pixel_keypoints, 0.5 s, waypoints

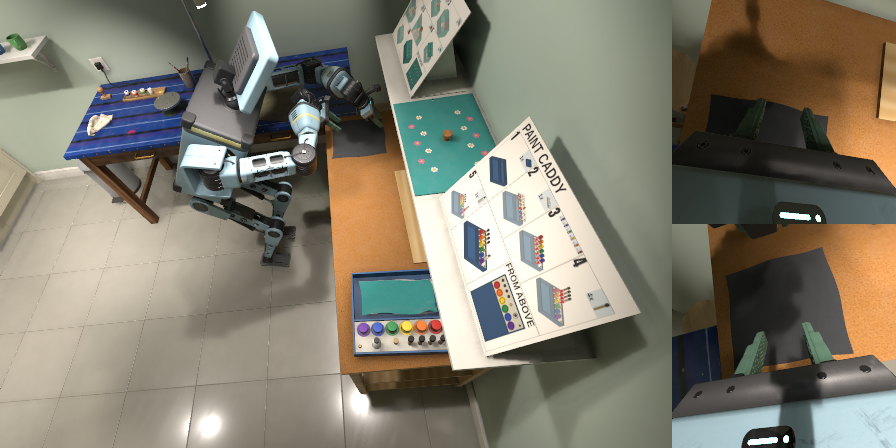R 8 -456 1508, 74 34 58, 3 84 -53, 50. L 199 -469 1491, 66 39 65, 3 84 -54, 50. Base. Camera 1127, -12 -53 -84

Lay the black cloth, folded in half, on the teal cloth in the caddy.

R481329500500343500501358500 L527320500543352500542337500 B497506504
